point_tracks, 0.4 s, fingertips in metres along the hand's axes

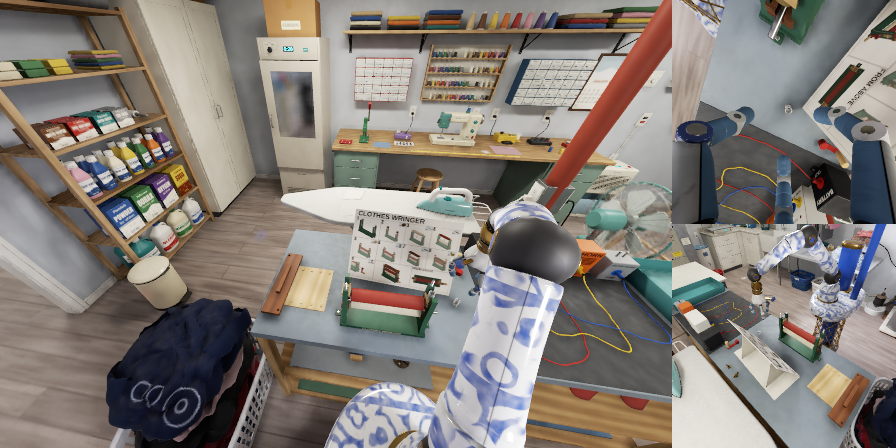R 438 187 745, -1 78 63, 15 -62 77, 76, tips 0 -46 147, 40 23 147, -40 23 147. Base. Camera 1625, 0 -78 -63
0: (482.1, 254.3, 0.669)
1: (471.4, 291.6, 0.708)
2: (462.6, 268.1, 0.782)
3 thumb: (0.000, -0.046, 0.147)
4 index: (0.040, 0.023, 0.147)
5 middle: (-0.040, 0.023, 0.147)
base: (0.000, 0.000, 0.000)

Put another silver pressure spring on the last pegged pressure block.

0: (477.1, 270.9, 0.739)
1: (467.8, 303.9, 0.778)
2: (460.1, 281.0, 0.852)
3 thumb: (0.000, -0.047, 0.147)
4 index: (0.040, 0.023, 0.146)
